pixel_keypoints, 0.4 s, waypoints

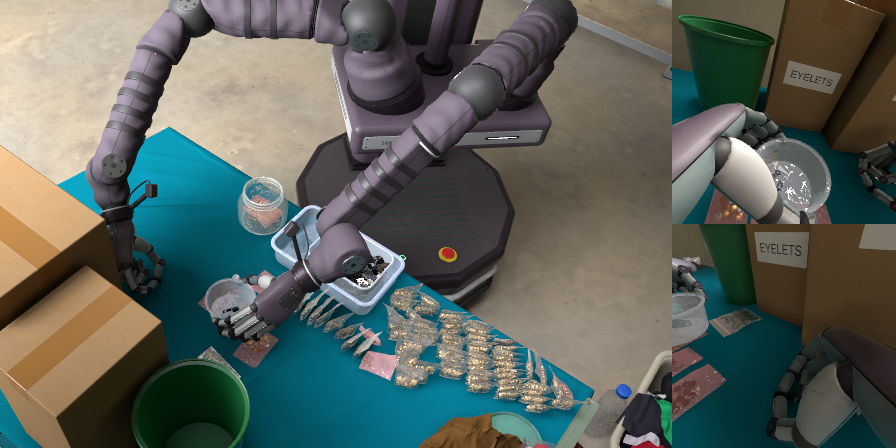R -365 122 1422, 49 68 55, -26 72 -65, 0, tips 17 30 122, 17 51 123, 7 35 76, -9 32 66, -23 32 59. L -200 149 1324, -77 16 62, 36 -69 63, 83, tips 15 7 140, 21 -92 141, 3 -91 140, -12 -87 136, -28 -90 120. Camera 1210, 9 -65 -76

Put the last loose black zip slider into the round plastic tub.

R300497440338557443334569441t500502499i500498498m500501494r500502494l500502495 L440605500405588497385641504t500491501i500507500m500502500r500500500l500500500
